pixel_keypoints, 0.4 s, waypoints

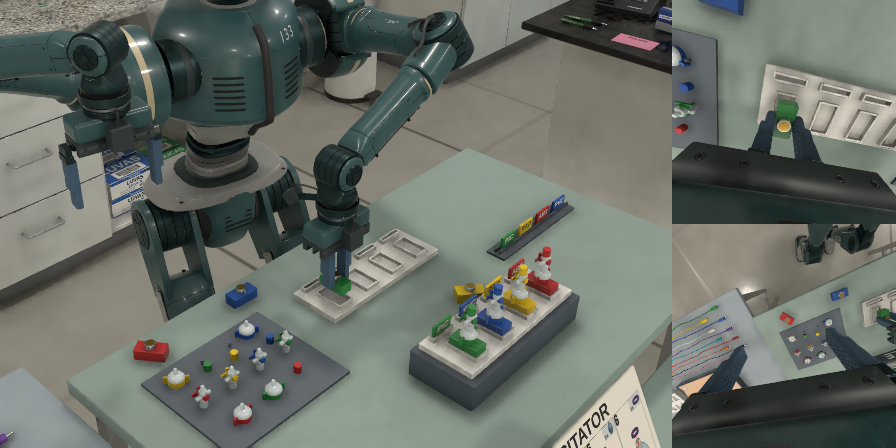R -312 -54 1270, -2 84 55, 81 -31 50, 110. L -1 87 1486, -2 83 55, 68 -39 62, 25. Base. Camera 946, 1 -84 -55

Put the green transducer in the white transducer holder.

R272329500 L500491502506573500492587504 B499500500
